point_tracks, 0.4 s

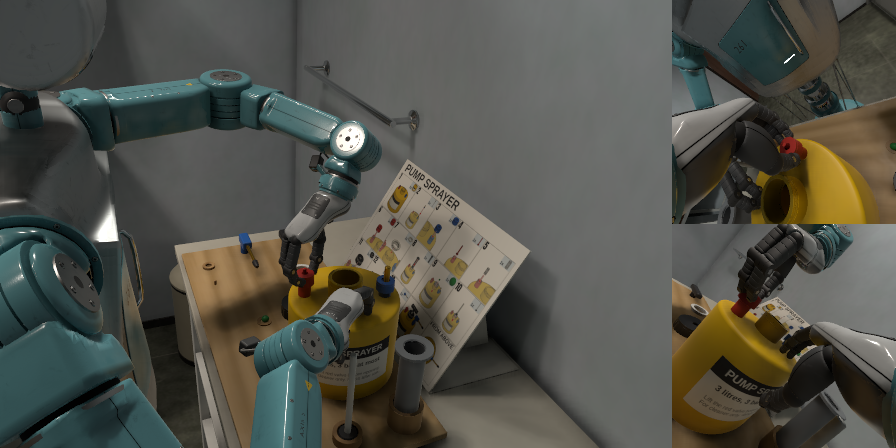R 24 170 852, 23 53 82, 42 -81 40, 71, tips 15 4 124, 24 89 125, 7 90 125. L -51 80 896, -4 89 46, 62 -34 70, 22, tips 15 -28 124, 24 -65 125, 6 -66 125. Base. Camera 696, 5 -88 -47
0: (332.0, 300.1, 0.754)
1: (337.9, 357.7, 0.834)
2: (361.8, 306.1, 0.870)
3: (0.015, 0.004, 0.124)
4: (0.024, 0.089, 0.125)
5: (0.007, 0.090, 0.125)
10: (304.9, 205.9, 0.841)
11: (312.4, 266.3, 0.911)
12: (295.4, 276.7, 0.881)
13: (0.015, -0.028, 0.124)
14: (0.024, -0.065, 0.125)
15: (0.006, -0.066, 0.125)
base: (0.000, 0.000, 0.000)

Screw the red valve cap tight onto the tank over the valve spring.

0: (333.3, 303.8, 0.758)
1: (339.6, 358.2, 0.839)
2: (359.9, 315.9, 0.871)
3: (0.015, 0.005, 0.124)
4: (0.024, 0.088, 0.125)
5: (0.006, 0.079, 0.125)
10: (305.6, 206.7, 0.840)
11: (315.9, 269.2, 0.906)
12: (291.9, 274.7, 0.888)
13: (0.015, -0.027, 0.124)
14: (0.024, -0.066, 0.125)
15: (0.006, -0.067, 0.125)
